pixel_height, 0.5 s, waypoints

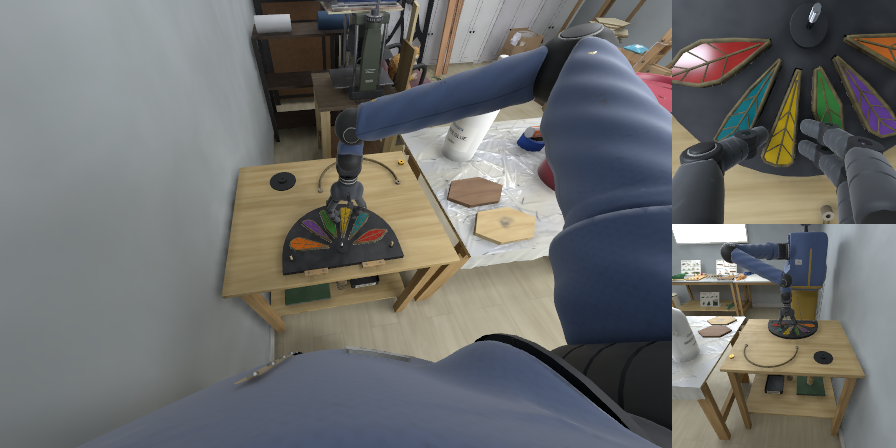R 33 677 537, -2 100 0, -100 -2 -4, 40, tips 0 -32 176, 15 30 178, -15 30 178. Base. Head -4 54. Camera 722, 0 81 59, 100 0 0

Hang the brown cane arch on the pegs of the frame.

R345199104500484498501t500500500i500500500m500500500 B500500500
